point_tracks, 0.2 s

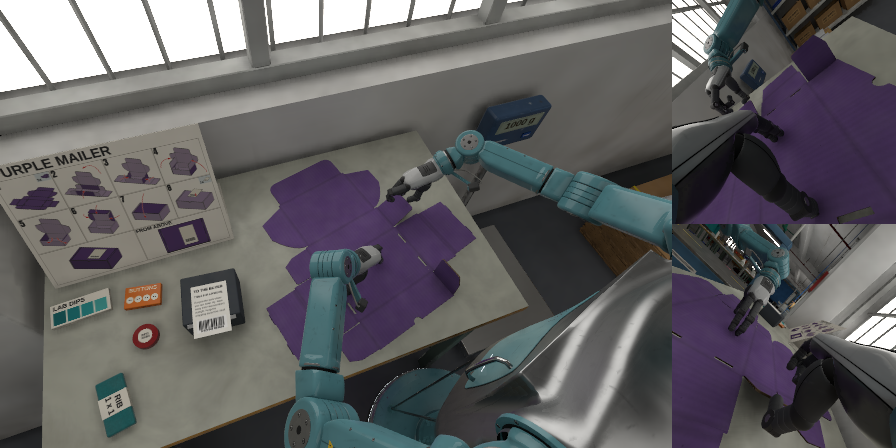R 166 -58 1020, -42 58 70, -84 4 -54, 28, tips 17 18 106, 16 77 107, 6 43 74. L 67 124 944, -4 50 87, -68 62 -39, 96, tips 17 11 122, 21 -106 124, 4 -107 125. Base. Camera 881, 5 -52 -85
0: (423.9, 170.4, 0.936)
1: (404.3, 200.8, 1.033)
2: (390.7, 201.0, 1.007)
3: (0.017, 0.018, 0.106)
4: (0.016, 0.077, 0.107)
5: (0.006, 0.043, 0.074)
10: (367.7, 252.6, 0.840)
11: (346.5, 290.0, 0.921)
12: (377.4, 258.1, 0.966)
13: (0.017, 0.011, 0.122)
14: (0.021, -0.106, 0.124)
15: (0.004, -0.107, 0.125)
base: (0.000, 0.000, 0.000)

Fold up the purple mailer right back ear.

0: (419.4, 170.7, 0.920)
1: (400.4, 201.8, 1.017)
2: (386.2, 202.0, 0.991)
3: (0.020, 0.017, 0.106)
4: (0.016, 0.078, 0.108)
10: (367.7, 255.3, 0.850)
11: (347.6, 291.8, 0.930)
12: (375.8, 263.1, 0.974)
13: (0.016, 0.007, 0.123)
15: (0.005, -0.105, 0.126)
